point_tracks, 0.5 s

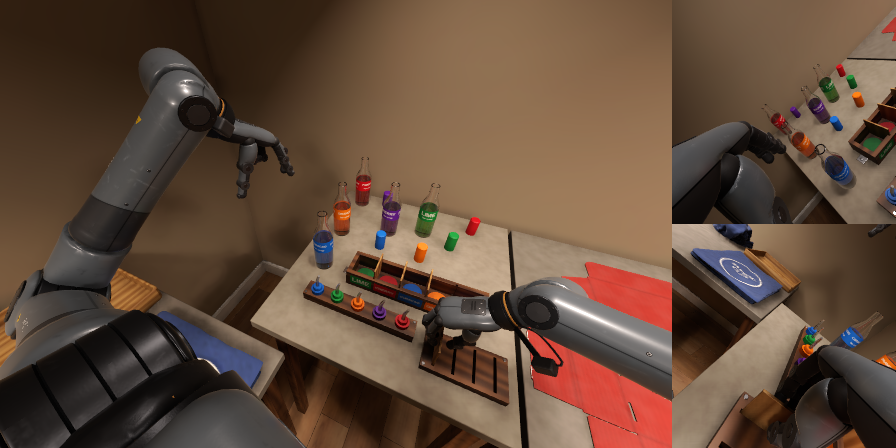R 223 242 541, -5 76 65, -91 -31 28, 16, tips 16 30 124, 25 63 125, 6 63 124, -13 40 67. L -145 -92 538, 0 77 64, -61 51 -60, 96, tips 17 13 122, 29 -106 123, 6 -107 125, -13 -40 67. Base. Head 38 40. Camera 602, 0 -77 -64
0: (463.9, 308.1, 0.463)
1: (451.1, 343.2, 0.536)
2: (433.3, 335.6, 0.546)
3: (0.016, 0.030, 0.124)
4: (0.025, 0.063, 0.125)
5: (0.006, 0.063, 0.124)
6: (-0.013, 0.040, 0.067)
10: (253.0, 119.3, 0.461)
11: (241.5, 190.7, 0.503)
12: (285.2, 167.9, 0.573)
13: (0.017, 0.013, 0.122)
14: (0.029, -0.106, 0.123)
15: (0.006, -0.107, 0.125)
16: (-0.013, -0.040, 0.067)
base: (0.000, 0.000, 0.000)
head: (0.660, 0.699)

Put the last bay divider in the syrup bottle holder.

0: (463.6, 308.8, 0.464)
1: (447.5, 342.2, 0.539)
2: (436.4, 337.4, 0.545)
3: (0.016, 0.037, 0.124)
4: (0.024, 0.055, 0.124)
5: (0.006, 0.057, 0.124)
10: (252.9, 119.3, 0.461)
11: (241.4, 190.7, 0.503)
12: (285.1, 167.9, 0.573)
